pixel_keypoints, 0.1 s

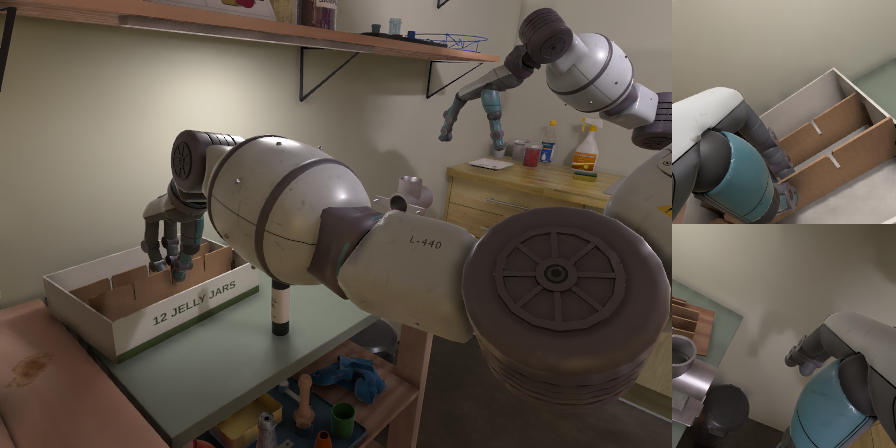R 317 -201 999, -5 94 34, -66 -29 69, 119, tips 21 -14 152, 30 130 154, 6 130 155. L -276 77 729, -13 91 39, 80 33 -50, 0, tips 22 -48 153, 29 -67 154, 6 -67 154. Base. Camera 408, 5 -94 -34

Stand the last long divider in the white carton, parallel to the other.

L339480506343579506336573506t501491497i500506498m500503499 B500500500
